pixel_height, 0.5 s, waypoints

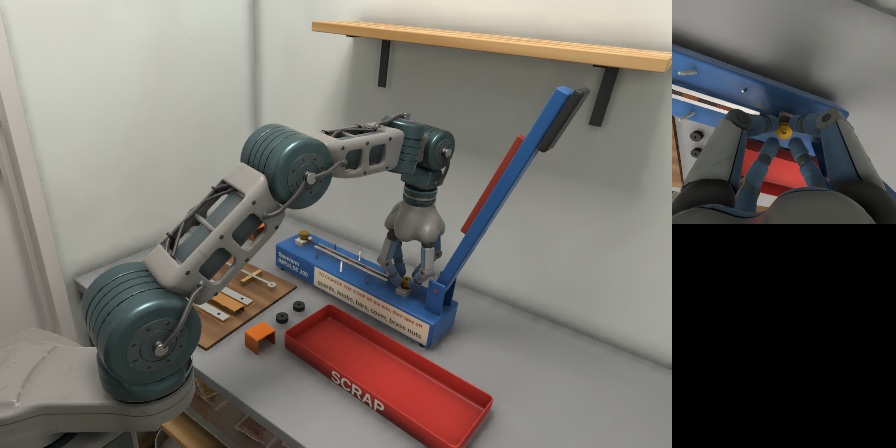R 169 481 770, 0 100 0, 41 0 -91, 25, tips 0 -22 157, 22 0 157, 0 22 157, -22 0 158. Base. Camera 587, 3 44 90, 100 -6 0

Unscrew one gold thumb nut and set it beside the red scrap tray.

R406274105500614500501t500500500i500500500m500500500r499500500
